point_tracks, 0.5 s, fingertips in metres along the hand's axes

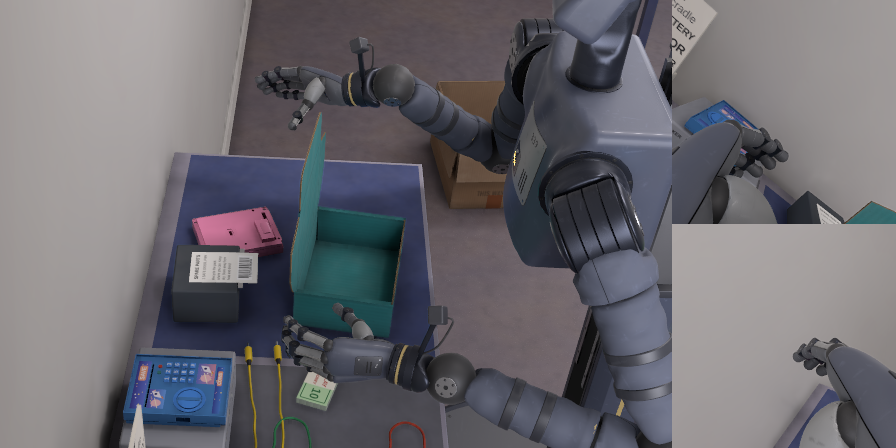R -113 -214 1823, -85 52 -6, -42 -61 68, 96, tips 15 -29 113, 21 121 115, 4 122 115, -13 122 112, -28 116 94. L -30 140 1521, -55 -46 70, 83 -22 51, 72, tips 15 -5 125, 21 -91 126, 4 -92 125, -12 -91 122, -28 -94 108. Base. Camera 1249, 5 -77 -64
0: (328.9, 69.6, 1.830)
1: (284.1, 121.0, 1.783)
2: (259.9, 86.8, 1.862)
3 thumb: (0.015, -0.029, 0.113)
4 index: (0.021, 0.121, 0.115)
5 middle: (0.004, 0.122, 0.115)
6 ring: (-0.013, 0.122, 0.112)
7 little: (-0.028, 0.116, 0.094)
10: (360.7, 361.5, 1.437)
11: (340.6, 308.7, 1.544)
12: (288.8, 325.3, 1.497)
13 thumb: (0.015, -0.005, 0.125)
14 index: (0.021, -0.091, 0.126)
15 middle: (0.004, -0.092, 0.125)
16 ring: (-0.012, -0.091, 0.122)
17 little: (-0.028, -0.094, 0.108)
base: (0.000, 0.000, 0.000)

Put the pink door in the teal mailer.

0: (307.6, 59.4, 1.832)
1: (284.4, 127.4, 1.807)
2: (247.2, 95.5, 1.871)
3 thumb: (0.015, -0.027, 0.114)
4 index: (0.021, 0.120, 0.115)
5 middle: (0.004, 0.122, 0.116)
7 little: (-0.028, 0.119, 0.090)
10: (350.4, 350.7, 1.432)
11: (342.3, 323.2, 1.556)
12: (289.3, 327.0, 1.519)
13 thumb: (0.015, -0.006, 0.124)
14 index: (0.021, -0.088, 0.125)
15 middle: (0.004, -0.088, 0.125)
16 ring: (-0.012, -0.089, 0.122)
17 little: (-0.027, -0.091, 0.109)
